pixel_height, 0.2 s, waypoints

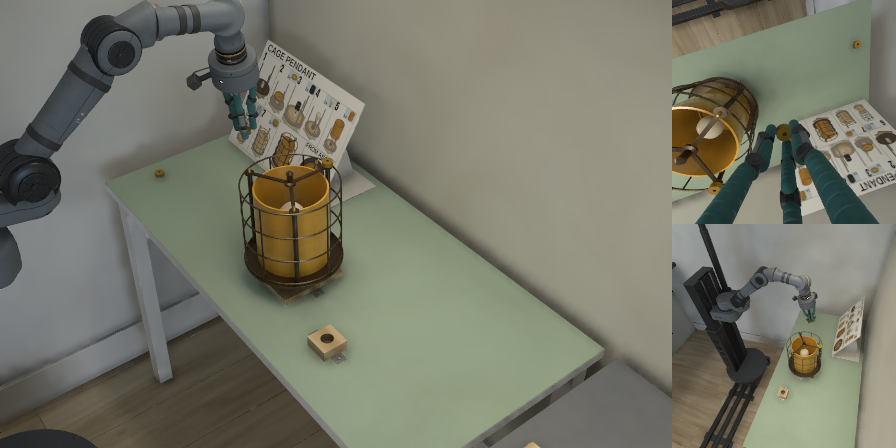R -208 1028 1608, 5 98 18, -89 -4 46, 24. Base. Camera 1333, 0 63 78, 100 1 0

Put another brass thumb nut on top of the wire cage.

R233131322499480501490 B500500500
